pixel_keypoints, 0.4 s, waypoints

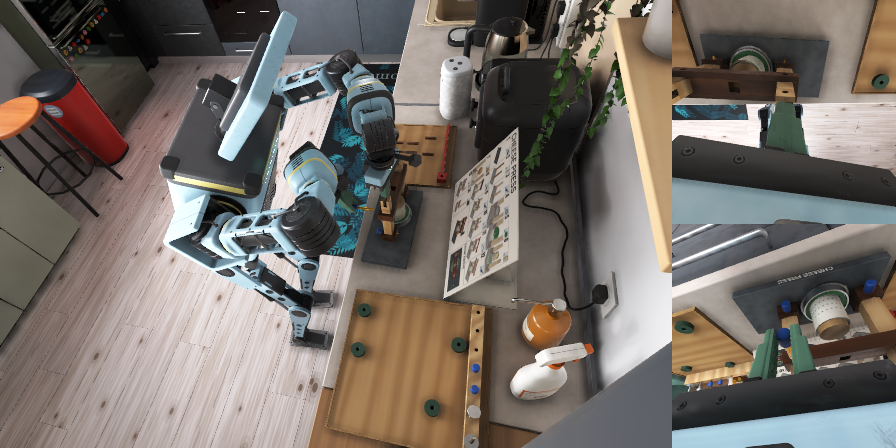R 46 -55 1230, 59 57 57, 30 -81 50, 16. L 134 -86 1137, 17 57 81, -45 77 -45, 0. Base. Camera 2028, -17 -56 -81

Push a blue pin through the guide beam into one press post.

R493429510517472513518464506 L544406501
